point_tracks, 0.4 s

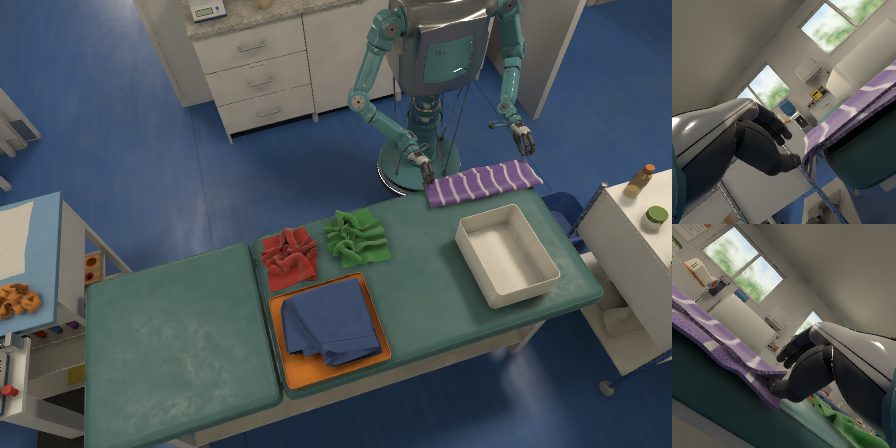R 385 -176 1901, 26 96 7, 11 4 -99, 31, tips 15 24 123, 21 70 125, 4 70 125. L 803 -302 1940, 26 96 12, -13 -9 99, 26, tips 15 -26 124, 21 -67 125, 4 -68 125. Base. Camera 2253, -7 -54 -84
0: (420.5, 152.6, 1.893)
1: (425.8, 181.0, 1.926)
2: (429.6, 180.4, 1.876)
3: (0.015, 0.024, 0.123)
4: (0.021, 0.070, 0.125)
5: (0.004, 0.070, 0.125)
10: (518.6, 123.8, 1.926)
11: (521.6, 152.1, 1.963)
12: (527.5, 151.3, 1.917)
13: (0.015, -0.026, 0.124)
14: (0.021, -0.067, 0.125)
15: (0.004, -0.068, 0.125)
base: (0.000, 0.000, 0.000)

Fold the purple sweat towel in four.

0: (419.7, 151.6, 1.901)
1: (424.4, 180.0, 1.942)
2: (429.2, 179.2, 1.878)
3: (0.015, 0.014, 0.124)
4: (0.021, 0.073, 0.125)
5: (0.004, 0.073, 0.125)
10: (517.4, 120.8, 1.927)
11: (520.1, 149.2, 1.968)
12: (526.9, 148.2, 1.915)
13: (0.015, -0.023, 0.124)
14: (0.021, -0.072, 0.125)
15: (0.004, -0.072, 0.125)
